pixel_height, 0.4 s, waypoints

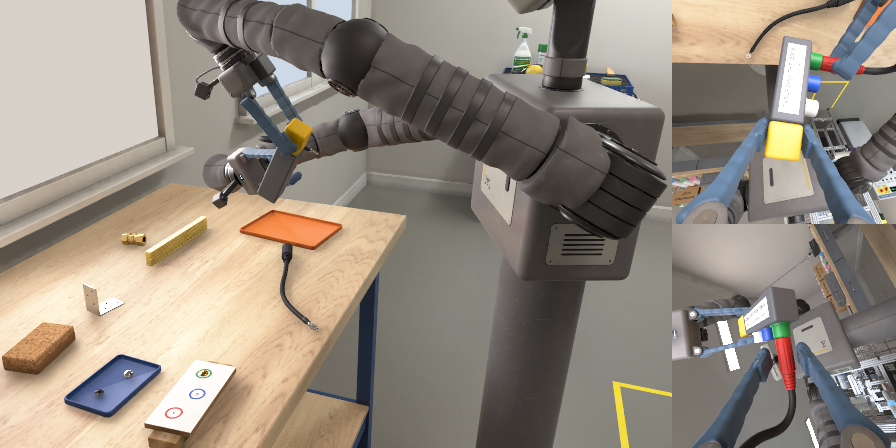R -93 363 1156, 64 -30 -71, 46 88 5, 36. L -71 275 1048, 57 82 -1, 34 -23 91, 43. Camera 619, 1 39 92, 100 -2 0

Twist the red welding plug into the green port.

R280169246508498511500 L295142338502503500490
